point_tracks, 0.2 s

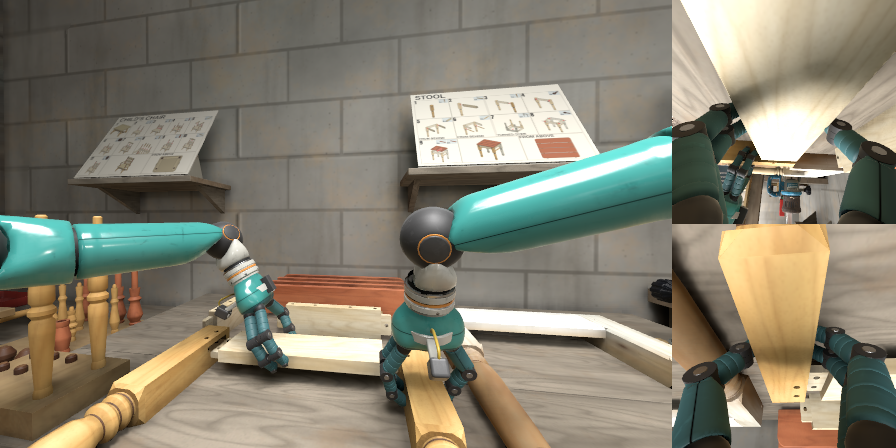R 125 239 356, 6 95 30, -99 2 14, 46, tips 0 -32 145, 12 31 146, -12 31 146. L -96 231 463, 52 85 -6, 12 0 99, 74, tips 0 47 145, 12 -44 146, -12 -45 147. Base. Head 12 0. Camera 959, 0 -100 -1
0: (426.1, 319.6, 0.320)
1: (446.2, 391.2, 0.351)
2: (398.8, 387.7, 0.361)
3: (0.000, -0.032, 0.145)
4: (0.012, 0.031, 0.146)
5: (-0.012, 0.031, 0.146)
10: (251.8, 290.5, 0.471)
11: (291.4, 334.8, 0.510)
12: (274.7, 360.0, 0.416)
13: (0.000, 0.047, 0.145)
14: (0.012, -0.044, 0.146)
15: (-0.012, -0.045, 0.147)
base: (0.000, 0.000, 0.000)
head: (0.211, 0.008)

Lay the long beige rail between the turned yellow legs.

0: (426.0, 319.5, 0.320)
1: (440.9, 390.8, 0.352)
2: (403.9, 388.1, 0.359)
3: (0.000, 0.000, 0.133)
4: (0.012, 0.006, 0.139)
5: (-0.012, 0.006, 0.139)
10: (252.2, 290.1, 0.471)
11: (290.9, 335.9, 0.503)
12: (276.9, 357.0, 0.424)
13: (0.000, 0.013, 0.138)
14: (0.012, -0.017, 0.141)
15: (-0.012, -0.016, 0.142)
